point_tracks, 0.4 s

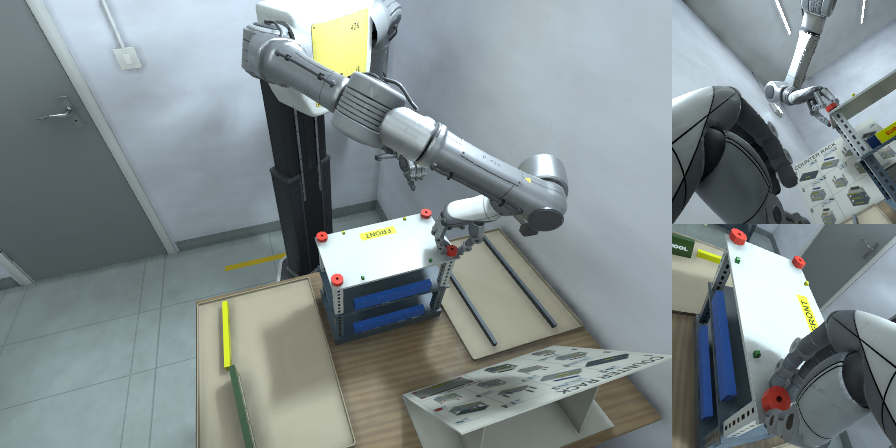R 262 54 781, 2 71 70, -94 -23 26, 16, tips 16 34 133, 26 68 135, 6 65 135, -11 47 60. L 257 -141 1135, 18 92 -34, -6 35 93, 19, tips 12 -8 134, 22 -42 120, 5 -43 116, -11 -41 115. Base. Camera 871, -2 -71 -71
0: (464.6, 207.3, 0.696)
1: (460.2, 248.9, 0.776)
2: (443.5, 244.9, 0.786)
3: (0.016, 0.034, 0.133)
4: (0.026, 0.068, 0.135)
5: (0.006, 0.065, 0.135)
6: (-0.011, 0.047, 0.060)
10: (404.8, 148.4, 1.175)
11: (412.4, 182.4, 1.153)
12: (415.6, 176.9, 1.117)
13: (0.012, -0.008, 0.134)
14: (0.022, -0.042, 0.120)
15: (0.005, -0.043, 0.116)
16: (-0.011, -0.041, 0.115)
base: (0.000, 0.000, 0.000)

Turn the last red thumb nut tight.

0: (464.5, 208.4, 0.695)
1: (454.3, 251.4, 0.773)
2: (449.0, 244.3, 0.788)
3: (0.016, 0.049, 0.129)
4: (0.024, 0.060, 0.132)
5: (0.006, 0.059, 0.132)
10: (404.6, 148.4, 1.175)
11: (412.3, 182.4, 1.152)
12: (415.4, 176.9, 1.116)
13: (0.011, -0.008, 0.134)
14: (0.021, -0.042, 0.120)
